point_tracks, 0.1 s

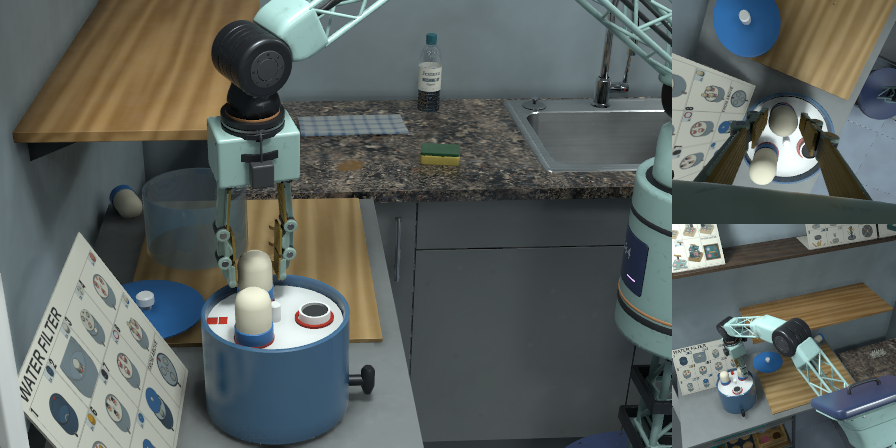R -123 63 1523, -3 85 53, 96 -13 26, 63. Camera 946, 0 -90 -45
0: (253.2, 196.6, 1.459)
1: (227.7, 268.1, 1.512)
2: (281.0, 260.1, 1.534)

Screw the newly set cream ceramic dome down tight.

0: (256.3, 195.8, 1.460)
1: (231.0, 271.7, 1.500)
2: (277.2, 256.1, 1.545)
